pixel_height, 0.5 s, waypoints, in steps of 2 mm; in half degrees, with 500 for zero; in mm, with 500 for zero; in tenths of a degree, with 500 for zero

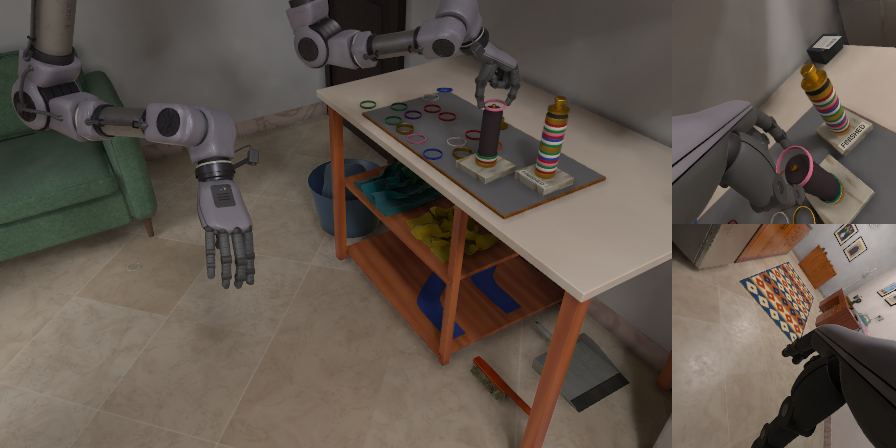R -202 598 713, -19 97 -15, 49 -3 -87, 96, tips 15 -12 123, 26 105 124, 5 106 125, -16 106 122, -40 102 103. L 333 514 1138, 0 100 1, -96 0 -27, 29, tips 15 -15 125, 23 -75 126, 5 -43 69, -12 -41 60, -27 -39 55. Base. Camera 1363, -2 59 80, 100 4 0

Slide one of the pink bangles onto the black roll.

R230259383t500500500i500500500m500500500r500500500l500500500 L496101422499500500485t501495499i500504499m500500500r500500501l500500500 B500500500
